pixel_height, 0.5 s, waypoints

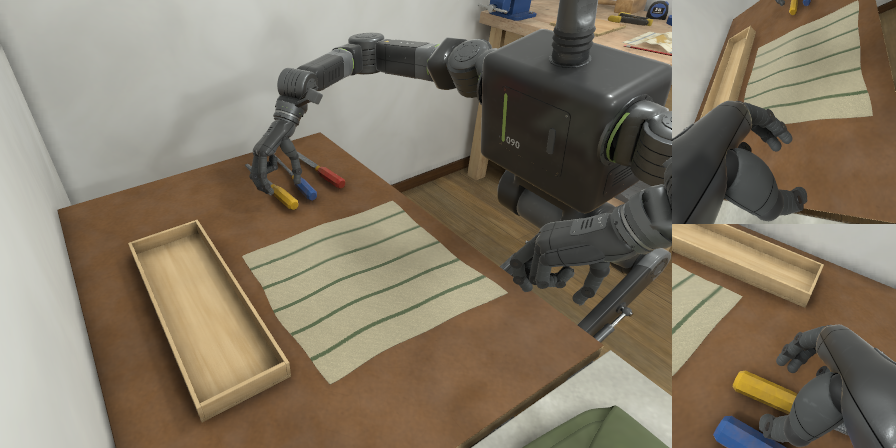R -135 573 908, 20 93 -31, -83 0 -55, 56, tips 15 11 124, 24 82 125, 6 82 125, -10 40 66, -22 39 60. L 284 469 466, 0 100 0, 86 0 -50, 50, tips 15 -14 124, 24 -79 125, 6 -79 126, -10 -40 66, -21 -39 60. Base. Camera 619, -2 60 80, 100 3 0

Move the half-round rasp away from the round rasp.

R281186039500499500488t500507500i500495500m500495500r500500500l500500499 L553286150500500500501t500500500i500499500m500500500r500500500l500500500 B500500500
